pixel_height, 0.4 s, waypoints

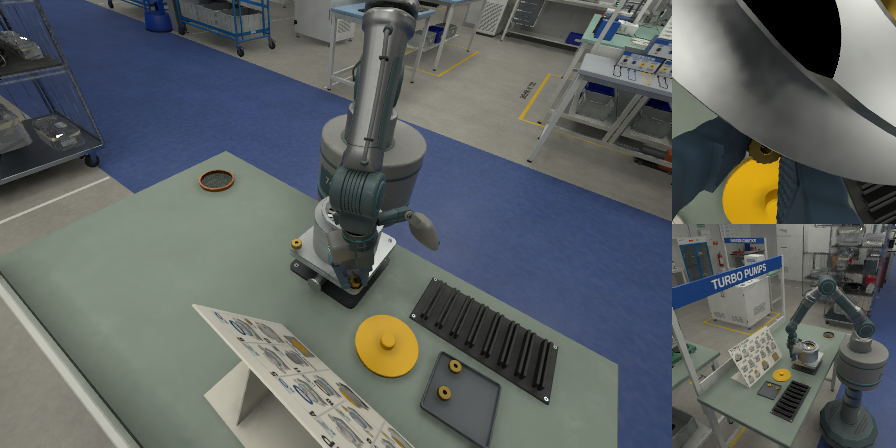R 107 551 410, 17 99 4, 96 -17 22, 24. Base. Camera 647, 7 69 72, 100 -10 0

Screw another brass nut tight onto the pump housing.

R357279096500558500476 B500500500
